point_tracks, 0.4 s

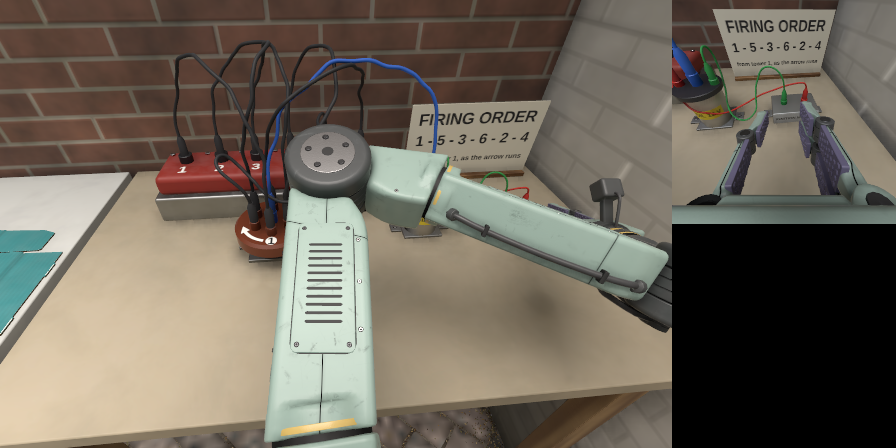R 336 -9 542, 4 -28 96, 100 2 -3, 40. Base. Camera 1308, 0 -76 -64
0: (589.3, 242.1, 0.427)
1: (519.7, 217.2, 0.543)
2: (556.5, 217.9, 0.541)
base: (0.000, 0.000, 0.000)

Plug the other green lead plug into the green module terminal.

0: (619.8, 227.5, 0.382)
1: (531.6, 216.0, 0.502)
2: (578.2, 216.5, 0.499)
